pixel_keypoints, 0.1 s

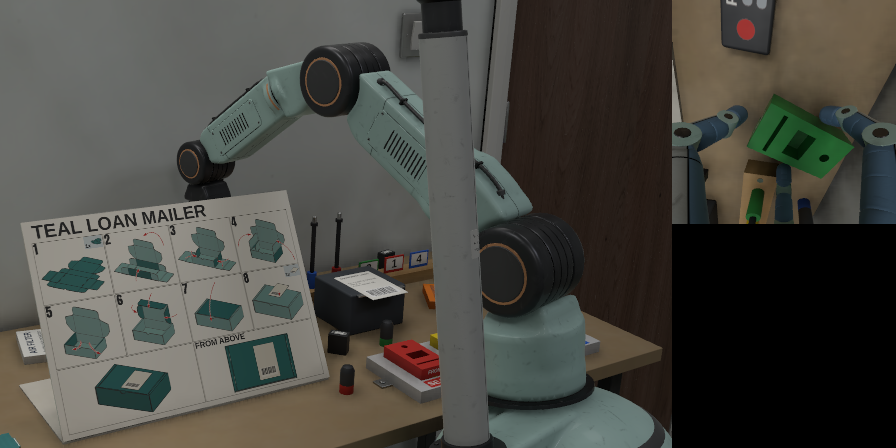R -228 133 1781, -4 95 30, -27 -30 91, 82, tips 0 -50 147, 42 24 147, -42 24 146. Base. Camera 702, 5 -95 -30

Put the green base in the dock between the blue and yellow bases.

R370516500373628503365599498t500505500i494497500m506497500
